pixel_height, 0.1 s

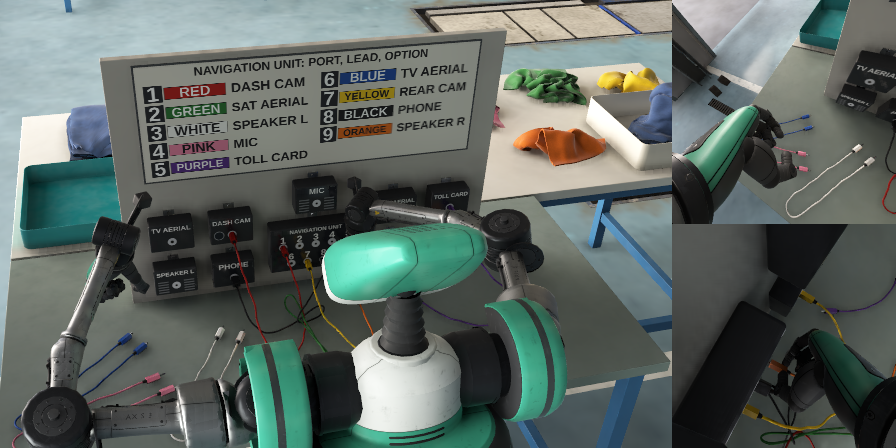R 48 1192 1540, -60 80 8, 79 57 22, 1, tips 17 34 106, 18 57 108, 7 45 62, -10 43 56, -22 42 51. L -356 1025 1237, 37 91 21, 88 -26 -40, 12, tips 17 -28 107, 17 -66 108, 6 -44 75, -10 -40 66, -22 -39 59. Base. Camera 1272, 2 57 82, 100 -3 0

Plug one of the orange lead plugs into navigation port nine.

R339265081500500500499t502514492i503486491m500500501r500500500l500500500 L130291247500500500499t500500500i499499500m500500500r500500500l500499500 B500500500
